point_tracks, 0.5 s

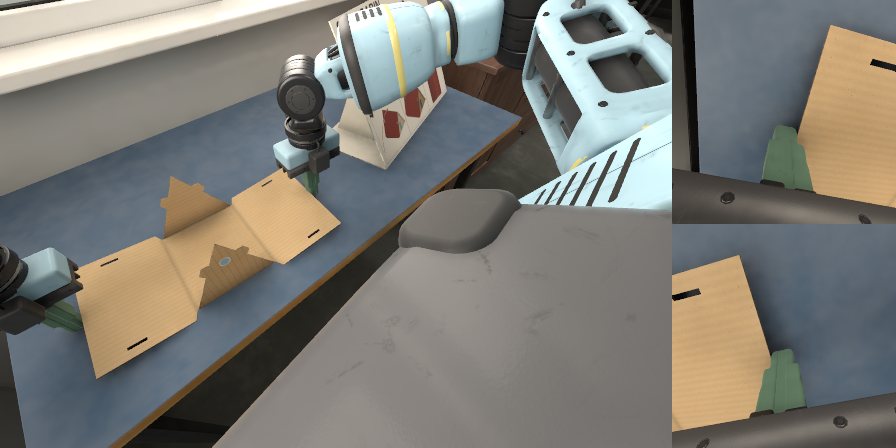R -50 -73 579, 0 62 79, 79 -49 38, 0. L -386 144 411, 0 63 78, 78 -48 39, 0. Base. Camera 429, 0 -62 -79
0: (305.9, 138.0, 0.485)
1: (306.9, 189.8, 0.575)
2: (314.8, 185.5, 0.583)
10: (-4.9, 283.2, 0.318)
11: (80.0, 316.5, 0.415)
12: (64.3, 325.0, 0.407)
base: (0.000, 0.000, 0.000)

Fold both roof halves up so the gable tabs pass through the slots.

0: (297.9, 116.5, 0.444)
1: (297.2, 177.0, 0.532)
2: (306.1, 173.0, 0.540)
10: (-33.3, 256.6, 0.286)
11: (71.0, 295.7, 0.386)
12: (54.3, 304.9, 0.379)
